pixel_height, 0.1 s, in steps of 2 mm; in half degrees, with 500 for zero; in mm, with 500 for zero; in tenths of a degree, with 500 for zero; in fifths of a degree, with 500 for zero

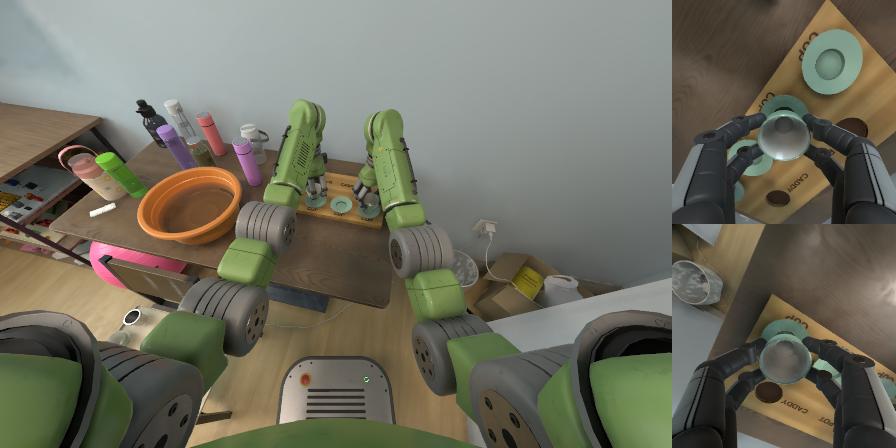R 116 551 509, 0 100 0, -94 0 -33, 38, tips 18 -26 147, 18 28 147, -18 28 146, -18 -26 146. L -74 551 556, 0 100 0, -39 0 92, 38, tips 19 27 146, 18 -27 146, -18 -26 146, -18 27 146. Base. Head 0 53. Camera 1384, 0 80 60, 100 0 0

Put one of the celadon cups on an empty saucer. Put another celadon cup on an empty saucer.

R370200413500500500485t500511497i501485496m501485496r501512497 L314191413500500500485t500491498i500514496m500513497r500487497
